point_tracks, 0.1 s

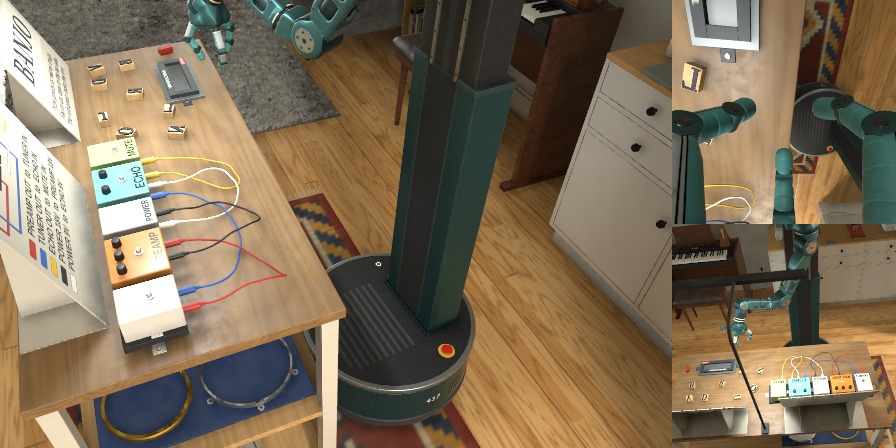R -304 -429 1494, 1 67 74, 100 3 -4, 60, tips 0 -38 152, 33 19 152, -33 19 152. Base. Camera 1668, 1 -74 -68
0: (207.5, 9.7, 1.404)
1: (200.1, 53.8, 1.495)
2: (231.2, 54.4, 1.492)
3: (0.000, -0.038, 0.152)
4: (0.033, 0.019, 0.152)
5: (-0.033, 0.019, 0.152)
base: (0.000, 0.000, 0.000)

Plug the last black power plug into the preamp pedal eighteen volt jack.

done
